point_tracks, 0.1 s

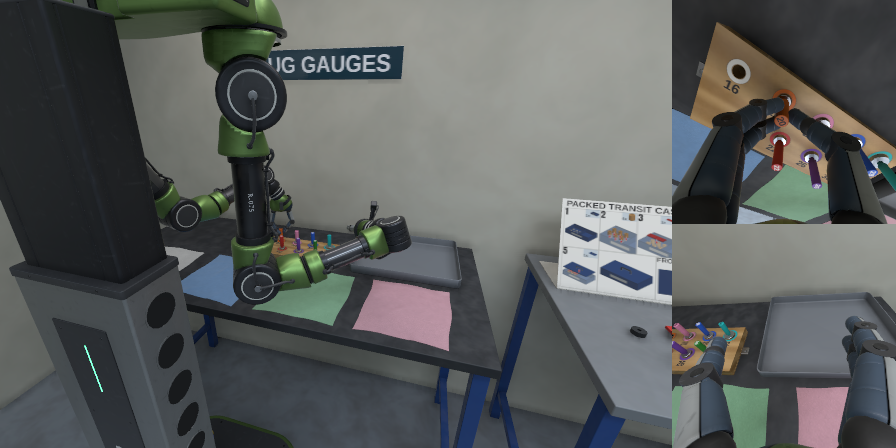R 117 18 1007, 19 0 98, 98 8 -19, 126, tips 0 -75 146, 12 74 147, -12 74 147. L -226 26 1285, -5 93 36, 98 -3 21, 3, tips 0 12 144, 12 -8 146, -12 -8 146. Base. Camera 577, 1 -93 -38
0: (368.2, 229.6, 0.889)
1: (349.0, 226.7, 1.020)
2: (394.2, 230.6, 0.993)
3: (0.000, -0.075, 0.146)
4: (0.012, 0.074, 0.147)
5: (-0.012, 0.074, 0.147)
10: (280.0, 201.5, 1.241)
11: (283.2, 229.2, 1.288)
12: (277.5, 229.3, 1.283)
13: (0.000, 0.012, 0.144)
14: (0.012, -0.008, 0.146)
15: (-0.012, -0.008, 0.146)
base: (0.000, 0.000, 0.000)

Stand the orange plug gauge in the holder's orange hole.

0: (368.1, 229.5, 0.888)
1: (348.9, 226.7, 1.020)
2: (394.1, 230.6, 0.993)
10: (280.0, 201.7, 1.242)
11: (283.1, 229.4, 1.288)
12: (277.5, 229.5, 1.283)
13: (0.000, 0.013, 0.145)
14: (0.012, -0.009, 0.147)
15: (-0.012, -0.009, 0.146)
